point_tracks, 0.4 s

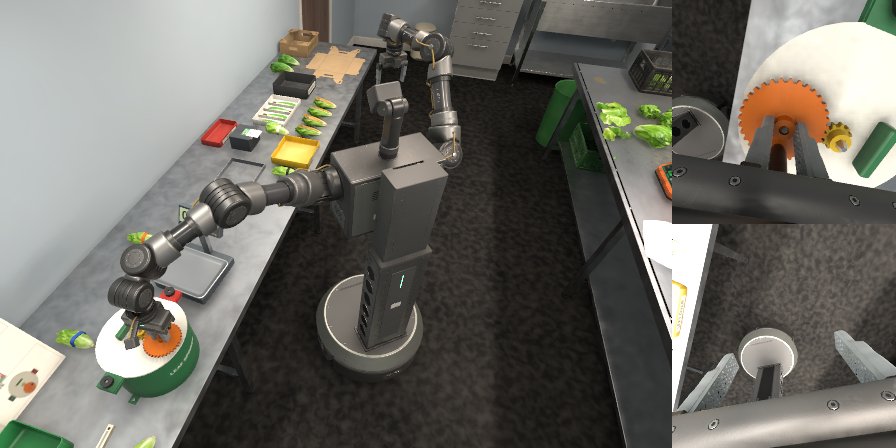R 243 -642 1685, -2 68 73, 93 -26 27, 110. L -479 306 1025, -2 68 73, -98 -16 12, 23. Base. Camera 1146, 2 -68 -73
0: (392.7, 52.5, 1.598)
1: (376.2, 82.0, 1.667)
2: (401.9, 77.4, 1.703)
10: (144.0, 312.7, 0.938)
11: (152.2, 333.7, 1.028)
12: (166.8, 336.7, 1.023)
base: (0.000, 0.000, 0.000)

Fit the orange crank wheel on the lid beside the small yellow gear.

10: (144.3, 313.4, 0.940)
11: (156.3, 335.0, 1.029)
12: (163.1, 336.4, 1.026)
base: (0.000, 0.000, -0.001)
